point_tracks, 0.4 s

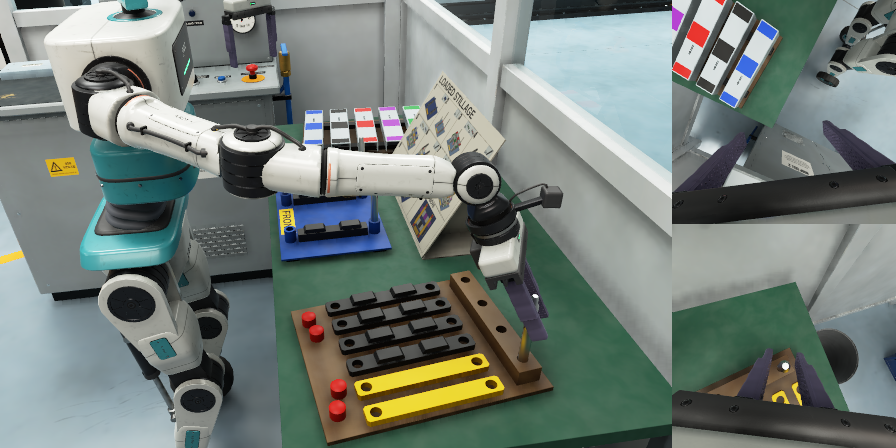R 306 148 845, 46 81 35, -32 53 -79, 38. L -238 -484 1615, 4 84 54, -74 39 -55, 128. Base. Camera 1539, -4 -84 -55
0: (508.7, 258.0, 0.803)
1: (537.4, 308.1, 0.868)
2: (536.0, 333.5, 0.822)
10: (247.9, 13.3, 1.550)
11: (231.6, 62.4, 1.574)
12: (273.3, 50.8, 1.656)
base: (0.000, 0.000, 0.000)

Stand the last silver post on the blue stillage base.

0: (508.3, 261.0, 0.806)
1: (536.6, 318.7, 0.856)
2: (536.0, 327.4, 0.840)
10: (247.8, 13.3, 1.550)
11: (231.5, 62.3, 1.574)
12: (273.2, 50.8, 1.656)
